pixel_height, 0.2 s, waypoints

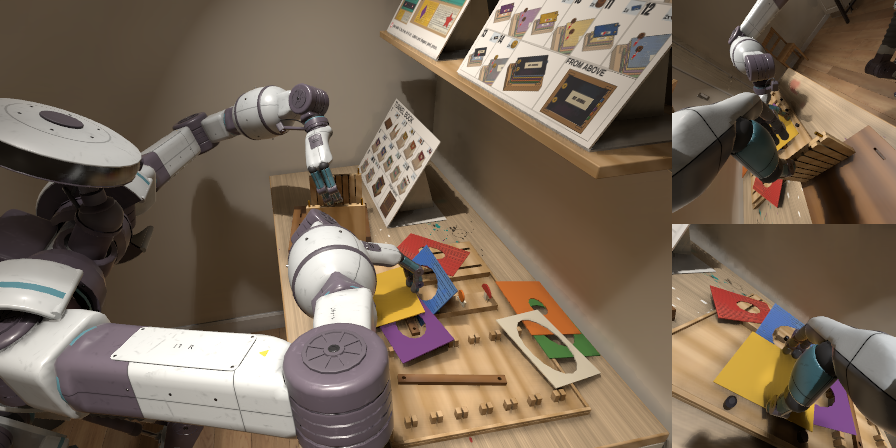R 90 697 783, 21 98 -1, 96 -21 18, 90, tips 21 4 154, 30 112 155, 6 116 155. L -39 559 1016, 30 95 -7, -2 8 100, 38, tips 22 -29 153, 30 -87 155, 6 -87 154. Base. Camera 746, -3 54 84, 100 5 0

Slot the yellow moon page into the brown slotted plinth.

R387277087501500498486t500507500i500499500m500497500 L331193187500500500499t500500500i500500500m500500500
